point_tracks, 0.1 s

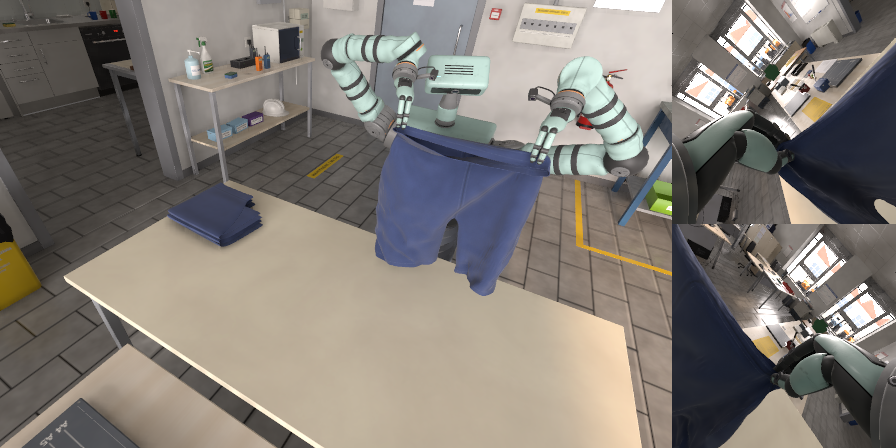R 171 -261 894, -9 90 42, -20 39 -90, 0, tips 15 37 103, 18 48 105, 4 44 103. L 453 -149 773, -16 88 44, 53 -30 80, 0, tips 11 -38 102, 19 -48 105, 4 -49 105. Base. Camera 811, 5 -80 -60
0: (409.0, 73.1, 0.844)
1: (400.8, 122.6, 0.903)
2: (400.6, 123.6, 0.885)
3: (0.015, 0.037, 0.103)
4: (0.018, 0.048, 0.105)
5: (0.004, 0.044, 0.103)
10: (560.1, 101.7, 0.720)
11: (536.1, 156.2, 0.781)
12: (535.6, 157.6, 0.765)
13: (0.011, -0.038, 0.102)
14: (0.019, -0.048, 0.105)
15: (0.004, -0.049, 0.105)
base: (0.000, 0.000, 0.000)

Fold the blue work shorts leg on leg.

0: (408.5, 73.2, 0.845)
1: (400.3, 122.6, 0.904)
2: (400.1, 123.6, 0.886)
3: (0.018, 0.067, 0.083)
4: (0.016, 0.024, 0.092)
5: (0.004, 0.035, 0.098)
10: (560.0, 101.8, 0.720)
11: (536.1, 156.4, 0.781)
12: (535.5, 157.7, 0.765)
13: (0.018, -0.067, 0.083)
14: (0.016, -0.025, 0.092)
15: (0.004, -0.036, 0.098)
